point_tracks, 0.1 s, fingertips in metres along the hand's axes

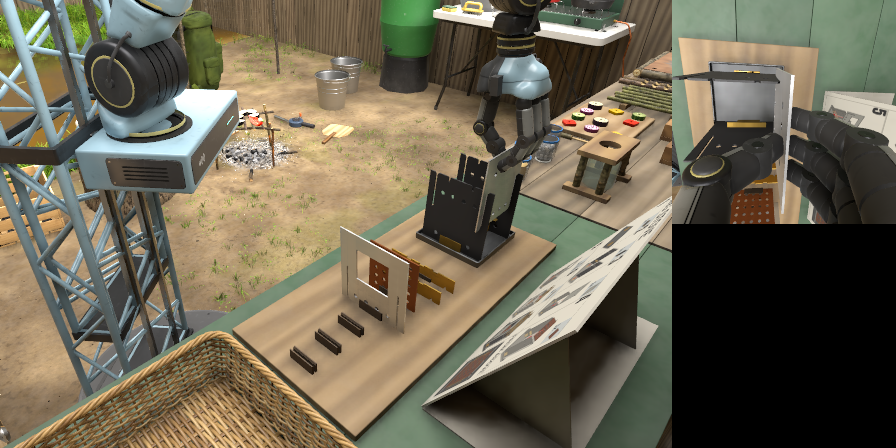R 311 -128 896, 9 87 48, 71 28 -65, 0, tips 0 -10 175, 30 9 178, 0 9 178, -30 9 178. Camera 610, 1 -84 -55
0: (511.4, 86.3, 0.838)
1: (500.9, 151.7, 0.902)
2: (511.2, 153.8, 0.889)
3 thumb: (0.000, -0.010, 0.175)
4 index: (0.030, 0.009, 0.178)
5 middle: (0.000, 0.009, 0.178)
6 ring: (-0.030, 0.009, 0.178)

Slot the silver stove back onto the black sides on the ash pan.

0: (508.2, 101.3, 0.853)
1: (498.3, 164.6, 0.916)
2: (508.4, 166.8, 0.904)
3 thumb: (0.000, 0.016, 0.161)
4 index: (0.030, -0.004, 0.172)
5 middle: (0.000, -0.006, 0.171)
6 ring: (-0.030, -0.005, 0.171)
